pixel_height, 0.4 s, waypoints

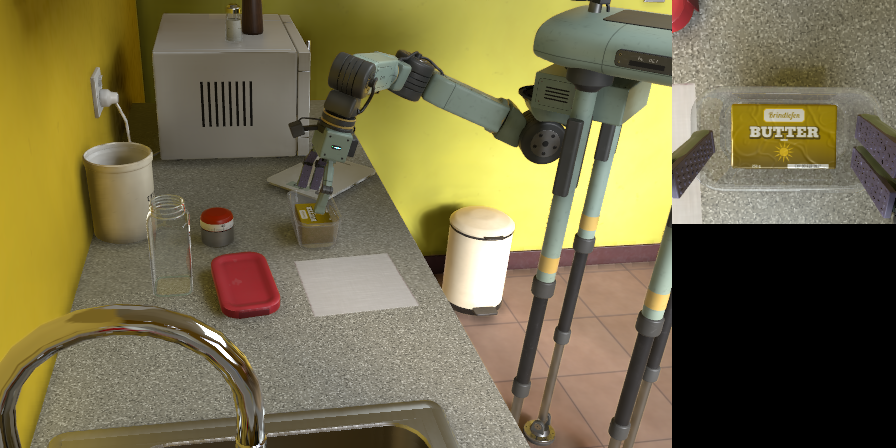R -23 567 1220, -26 96 -6, -20 0 98, 105. Camera 647, 2 46 89, 100 -4 0

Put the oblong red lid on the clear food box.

R313191091500500500500
